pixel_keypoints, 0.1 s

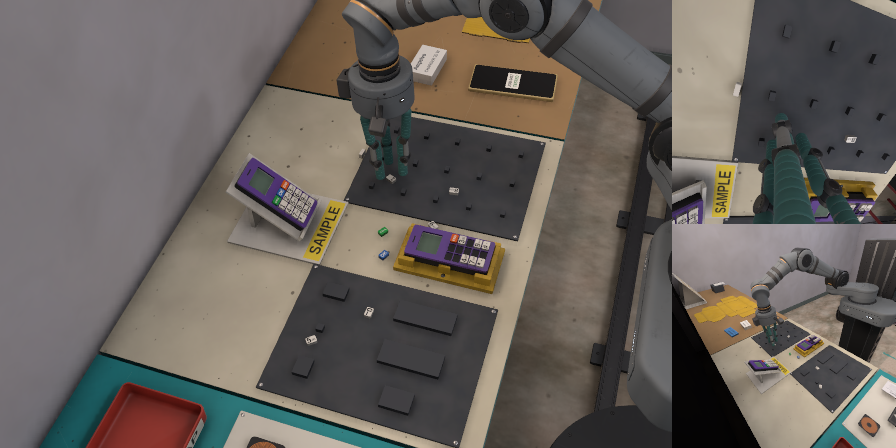R 93 -100 1412, 13 69 71, 80 -50 34, 29. Camera 1830, -7 -65 -76

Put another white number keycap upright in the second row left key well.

R551329496542413504567406494
